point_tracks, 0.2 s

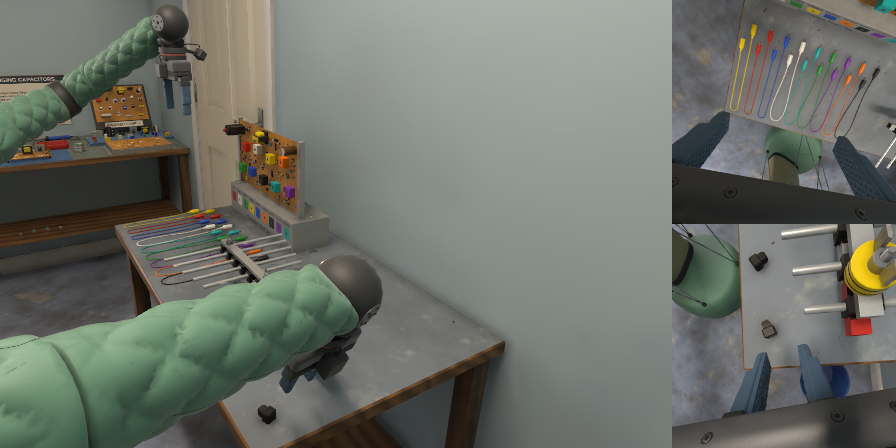R -55 225 708, -32 70 64, 75 -23 62, 30. L -423 -313 1293, -3 93 38, 61 32 -72, 110. Camera 577, 3 -93 -38
0: (322.1, 331.2, 0.631)
1: (283.3, 383.7, 0.692)
2: (310.6, 369.2, 0.724)
10: (172.9, 59.0, 1.248)
11: (186.6, 109.7, 1.246)
12: (168.4, 102.9, 1.340)

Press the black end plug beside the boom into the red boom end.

0: (318.1, 362.5, 0.645)
1: (271.7, 407.0, 0.704)
2: (296.1, 389.4, 0.740)
10: (173.1, 59.1, 1.248)
11: (186.8, 109.8, 1.246)
12: (168.6, 103.0, 1.341)
